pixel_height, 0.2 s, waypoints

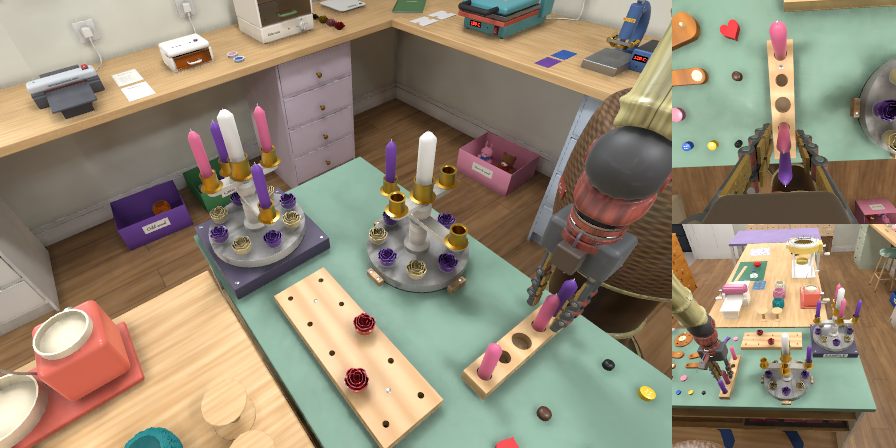R 304 551 352, 0 100 0, -57 0 82, 37. Camera 639, -5 70 71, 100 7 0

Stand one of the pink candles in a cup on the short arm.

R548306084500500500500
